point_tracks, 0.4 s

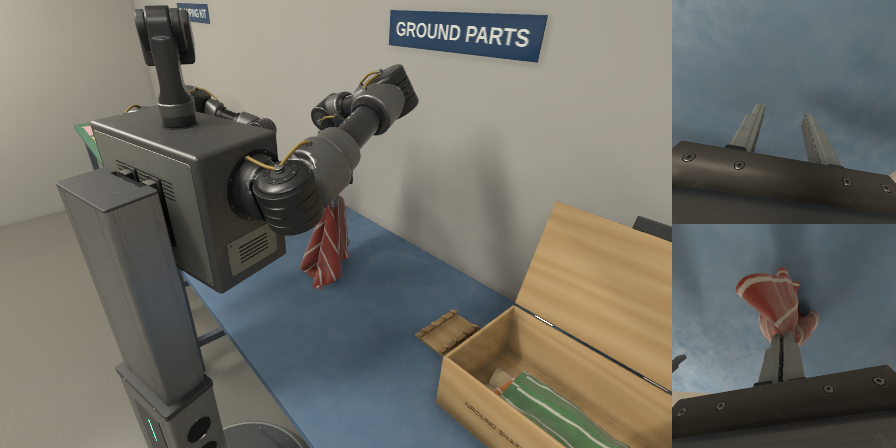R -10 -67 1260, -3 85 52, 79 34 -52, 2. L -237 -43 1441, 2 87 49, 62 -39 68, 46. Base. Camera 803, -1 -87 -49
0: (332.8, 165.1, 1.197)
1: (329.1, 200.2, 1.265)
2: (334.7, 202.4, 1.254)
10: (264.4, 179.2, 1.383)
11: (274.6, 207.3, 1.464)
12: (260.9, 214.3, 1.419)
base: (0.000, 0.000, 0.000)

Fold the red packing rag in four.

0: (333.1, 164.7, 1.197)
1: (329.6, 199.9, 1.264)
2: (334.7, 201.9, 1.254)
